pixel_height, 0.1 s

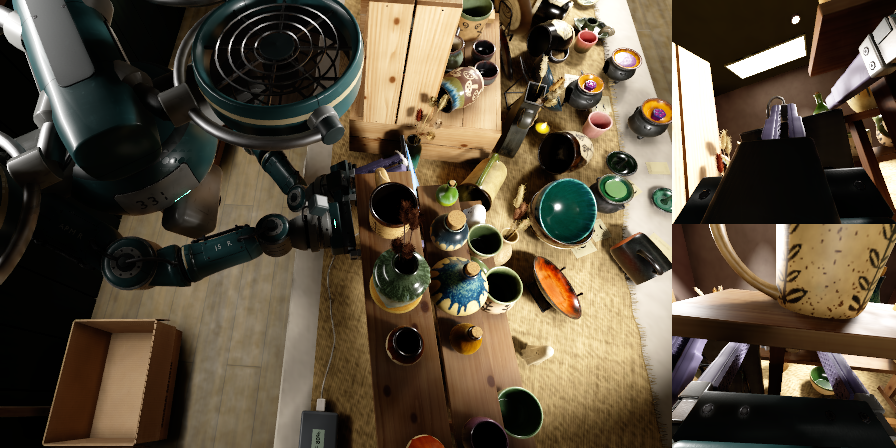R 107 629 286, 99 1 12, 12 1 -99, 80. L 92 630 396, 79 -61 -1, 11 16 -98, 9. Camera 863, -3 91 41, 100 3 0

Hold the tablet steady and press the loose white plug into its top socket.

R410220233 L397164234500499501496
